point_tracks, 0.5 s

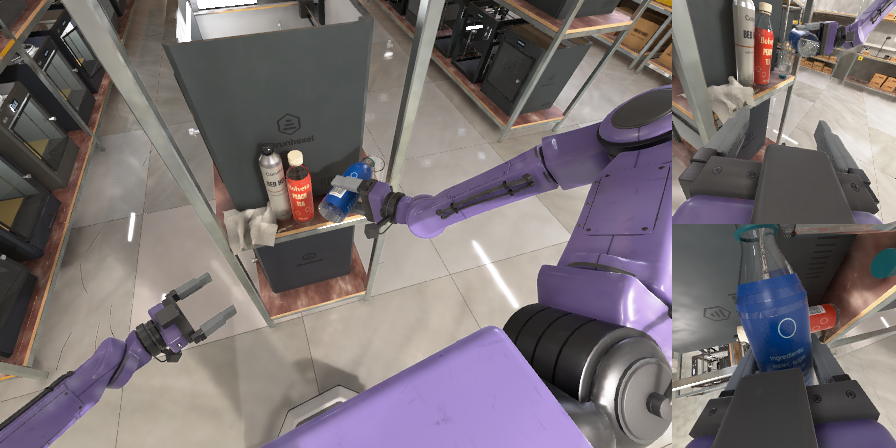R 16 -75 710, -81 -28 52, 26 62 74, 67. L -261 156 645, 72 -48 51, 69 59 -42, 94. Camera 700, 0 -58 -81
0: (385.8, 204.3, 0.648)
1: (336.9, 178.9, 0.678)
2: (345.6, 203.8, 0.743)
10: (161.0, 330.3, 0.584)
11: (230.5, 312.5, 0.621)
12: (203.4, 276.8, 0.669)

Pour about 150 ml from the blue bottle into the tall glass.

0: (386.1, 203.6, 0.646)
1: (337.4, 179.1, 0.678)
2: (345.2, 202.5, 0.737)
10: (160.9, 330.5, 0.583)
11: (230.4, 312.7, 0.621)
12: (203.3, 276.9, 0.668)
